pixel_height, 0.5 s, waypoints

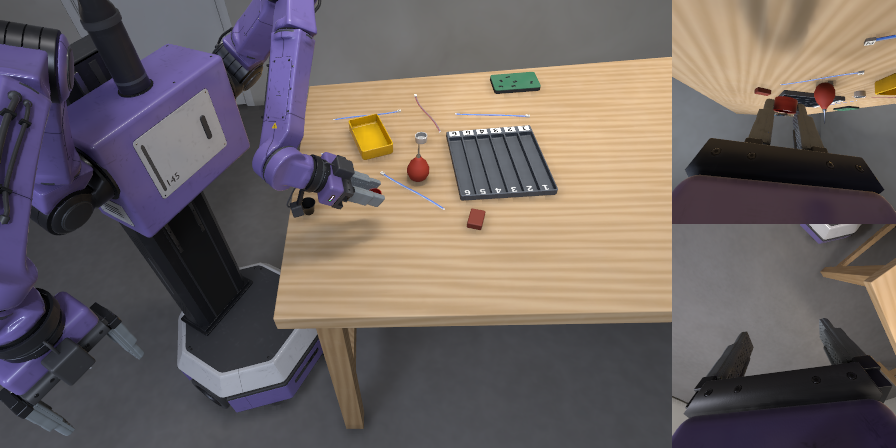R -343 486 215, 0 100 0, 54 0 84, 94. L 3 628 645, 78 60 17, -13 -12 98, 29. Base. Camera 719, -9 74 67, 99 12 0

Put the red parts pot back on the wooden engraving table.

R096382234 L365224023487493498495 B500500500
